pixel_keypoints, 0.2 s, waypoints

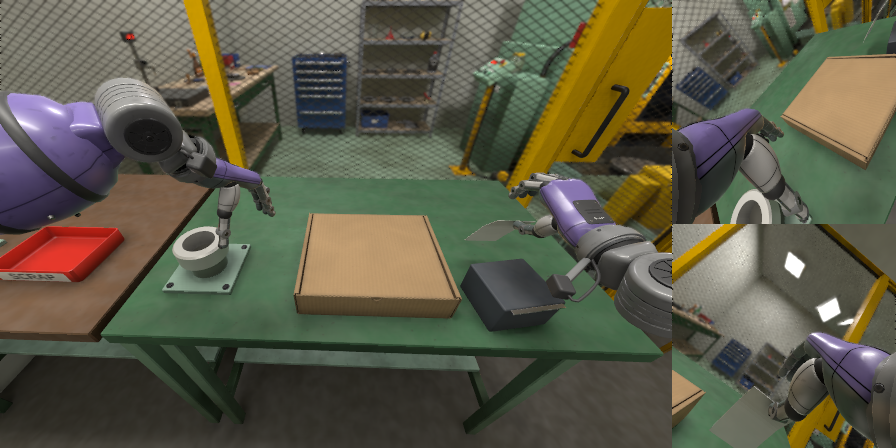R 337 -31 459, 2 -1 100, -5 -100 -1, 41, tips 15 15 124, 21 69 125, 4 71 125, -12 73 122. L -160 1 457, -2 83 56, -45 49 -75, 96, tips 15 12 123, 21 -104 125, 4 -107 125, -12 -107 122. Base. Head 0 39. Camera 461, 0 -78 -63

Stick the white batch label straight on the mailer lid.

R741467496679491498679453497t500511500i500496500m500495500r500494500 L399404500t500500500i500498500m500499501r500500500 B500500500
